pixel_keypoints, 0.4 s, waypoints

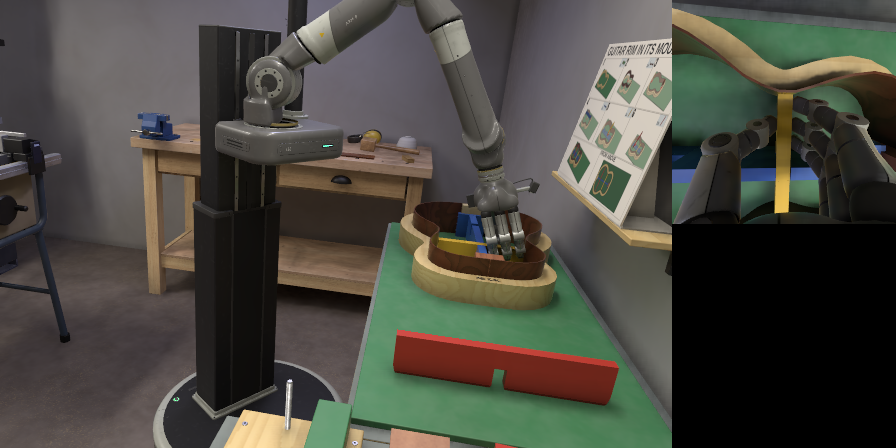R 412 62 1241, 24 95 20, -18 24 -95, 14, tips 0 -20 176, 30 17 178, 0 17 179, -30 17 178. Base. Camera 1346, 7 -95 -32

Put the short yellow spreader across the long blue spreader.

R658467500665533508668542493t500489500i500511500m500512500r500512500 B500500500
